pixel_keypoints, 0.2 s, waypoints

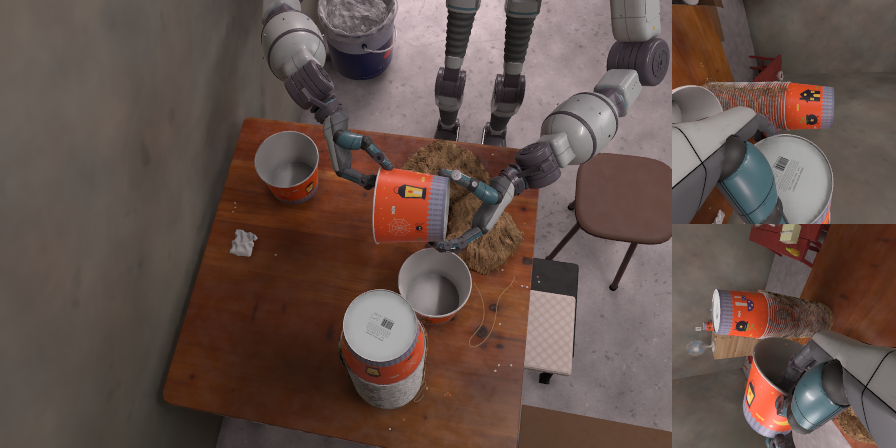R 107 -117 1351, 89 34 -30, -21 90 39, 0, tips 23 54 149, 30 68 150, 6 68 147. L 224 -34 1357, -97 -9 -24, 12 -99 -10, 119, tips 9 14 149, 31 -133 148, 5 -134 148. Camera 1619, -10 -40 -91

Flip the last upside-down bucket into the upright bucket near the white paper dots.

R499390500550409500548422500t501511496i500494498m501495497 L655483500608425500600522500t500500499i500502500m500502500
